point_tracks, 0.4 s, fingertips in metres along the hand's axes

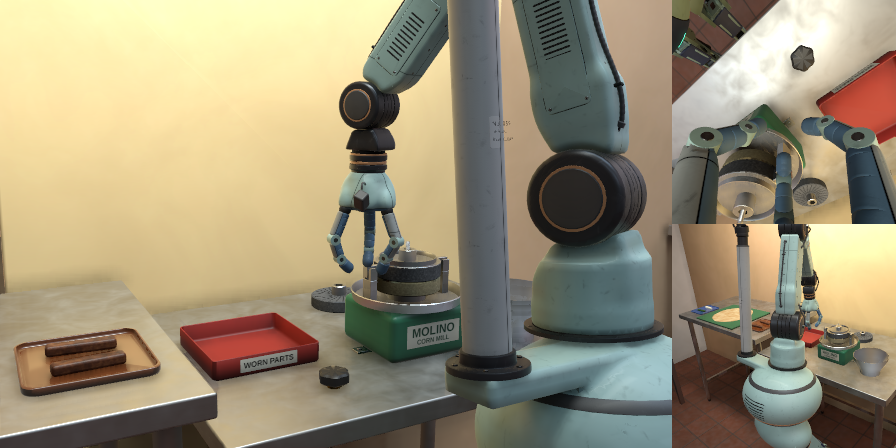R 48 63 1078, -1 98 18, -78 -12 61, 43, tips 0 -30 146, 26 15 146, -25 14 146. Base. Camera 1232, 1 -98 -18
0: (366.6, 188.4, 1.057)
1: (380.9, 265.1, 1.059)
2: (349.5, 259.0, 1.097)
3 thumb: (0.000, -0.030, 0.146)
4 index: (0.026, 0.015, 0.146)
5 middle: (-0.025, 0.014, 0.146)
base: (0.000, 0.000, 0.000)

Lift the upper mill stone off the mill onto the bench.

0: (392.2, 155.6, 1.118)
1: (398.1, 229.5, 1.106)
2: (383.9, 222.5, 1.171)
3 thumb: (0.000, -0.032, 0.147)
4 index: (0.028, 0.017, 0.147)
5 middle: (-0.028, 0.016, 0.147)
